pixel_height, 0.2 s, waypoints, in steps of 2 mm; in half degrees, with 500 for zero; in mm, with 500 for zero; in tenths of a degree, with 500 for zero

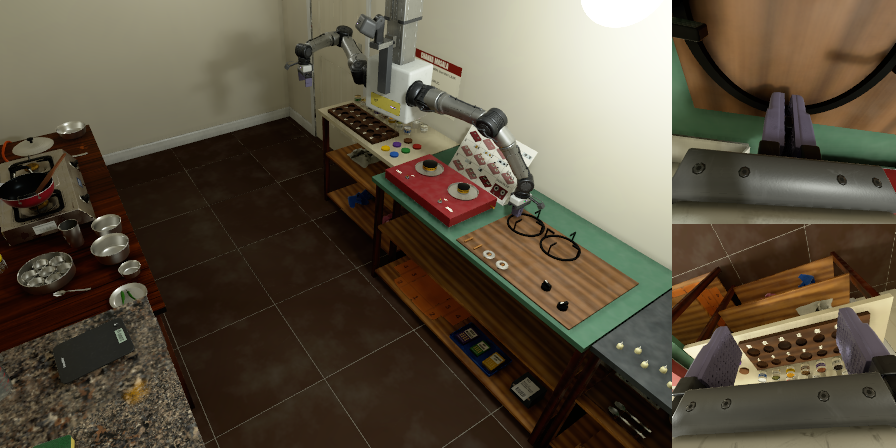R -186 1027 2573, 0 100 0, -41 0 91, 94. L 847 1343 1730, 0 100 0, -85 0 -52, 5. Base. Camera 2165, -1 63 78, 100 1 0

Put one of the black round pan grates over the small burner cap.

R304080569500499500500 L516210415500500501495 B500500500
